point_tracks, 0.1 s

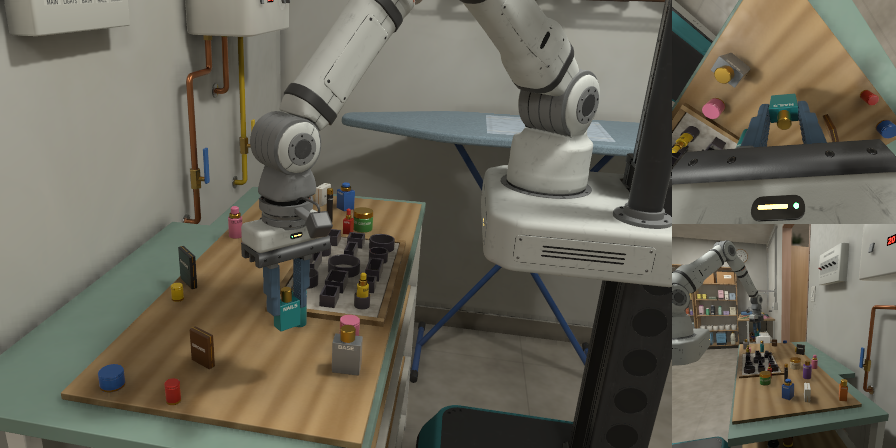R -68 107 844, -2 93 36, -80 20 -56, 32. Base. Camera 544, 2 -93 -37
0: (285.2, 219.2, 0.801)
1: (301.6, 295.3, 0.859)
2: (269.5, 305.5, 0.830)
base: (0.000, 0.000, 0.000)

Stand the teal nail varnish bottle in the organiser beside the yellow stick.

0: (298.1, 200.6, 0.842)
1: (310.4, 273.3, 0.903)
2: (285.3, 284.1, 0.869)
